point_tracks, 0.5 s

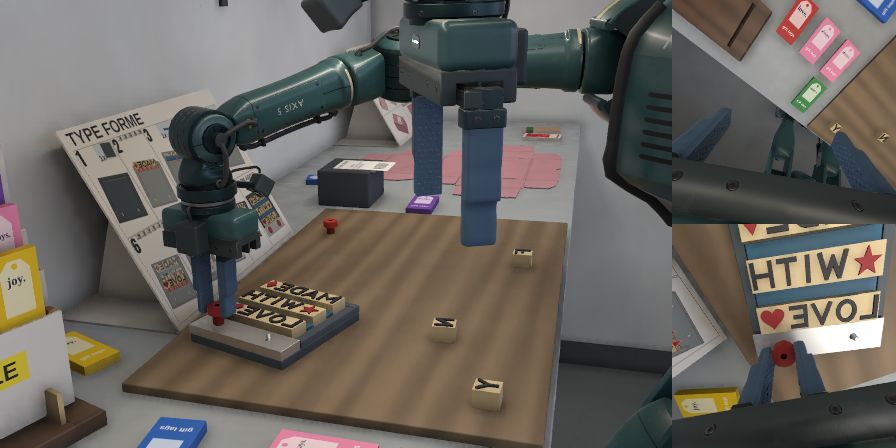R -146 97 932, 3 95 30, 87 12 -48, 23. L 78 -17 521, 3 95 30, -14 -29 95, 110. Base. Camera 430, -3 -95 -30
0: (207.8, 208.3, 0.896)
1: (201.9, 299.5, 0.942)
2: (229.9, 305.5, 0.921)
10: (452.2, 17.3, 0.485)
11: (425.4, 176.2, 0.583)
12: (479.8, 227.1, 0.460)
base: (0.000, 0.000, 0.000)

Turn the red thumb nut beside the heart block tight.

0: (207.9, 208.3, 0.896)
1: (200.8, 297.8, 0.947)
2: (231.2, 307.4, 0.916)
10: (451.3, 17.2, 0.485)
11: (424.7, 176.2, 0.582)
12: (478.9, 227.1, 0.460)
